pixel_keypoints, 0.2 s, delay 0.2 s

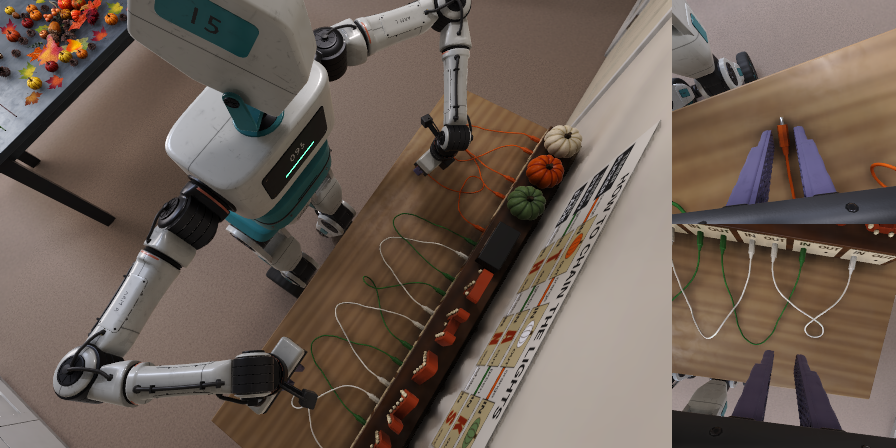R -92 322 845, 14 35 93, -57 79 -21, 26. L 265 -174 1209, -9 13 99, 73 -67 16, 26. Base. Camera 1123, -9 -32 -94

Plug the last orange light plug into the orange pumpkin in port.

R441722500 L598396502587411500582417504 B500500500
